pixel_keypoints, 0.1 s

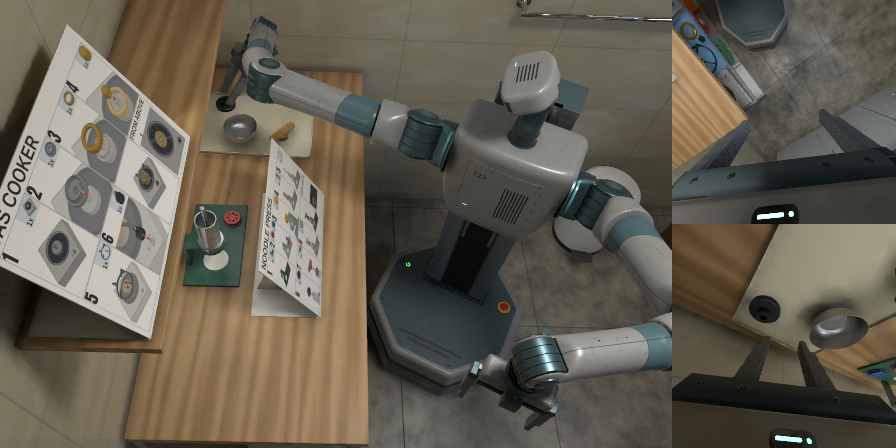R -362 -428 1944, -53 66 53, 44 75 -48, 52. L 317 363 1160, -4 54 84, 89 40 -22, 128. Base. Camera 1505, 4 -54 -84

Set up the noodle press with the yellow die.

R405258520385290519393311519 L675742500693796500623745500 B500500500
